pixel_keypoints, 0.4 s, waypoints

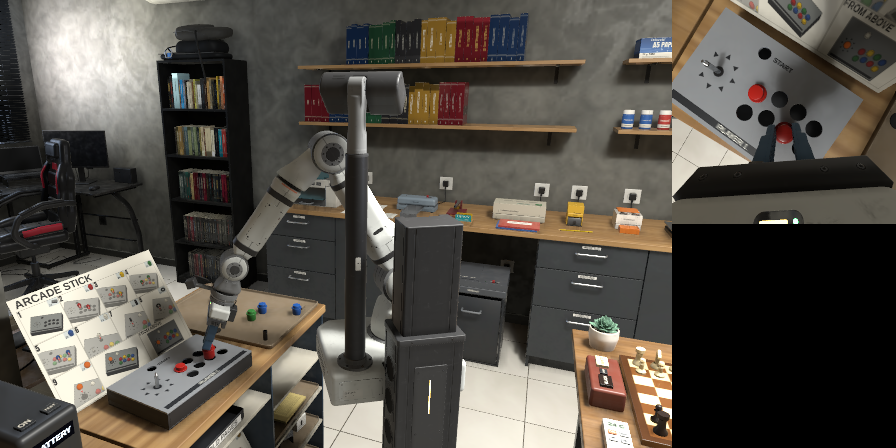R -336 309 1280, -35 92 18, -21 -26 94, 22. Base. Camera 1533, 0 -96 -27

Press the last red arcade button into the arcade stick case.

R386627506372690514373684498 B500500500
